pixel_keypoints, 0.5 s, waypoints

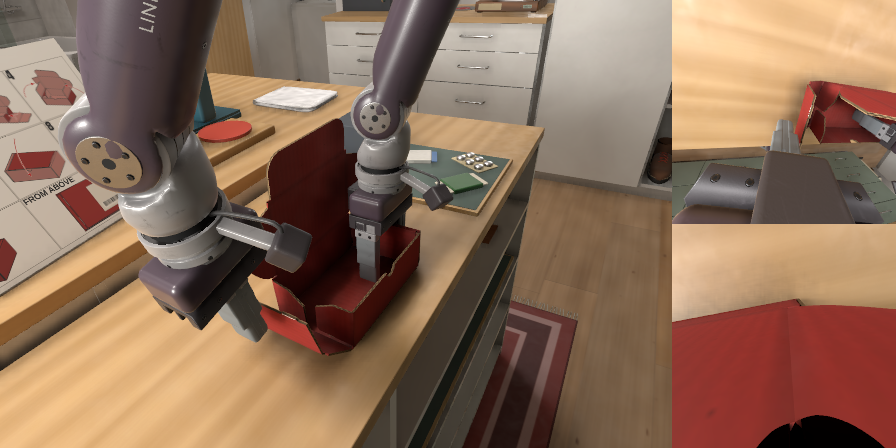R 68 51 647, 6 85 52, 55 -46 70, 64. L -85 99 429, 20 71 68, 52 -66 54, 0. Base. Camera 407, -7 -84 -53

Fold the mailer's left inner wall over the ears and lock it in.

R545452506532582507558534510 L380654585443697593434723603 B500500500
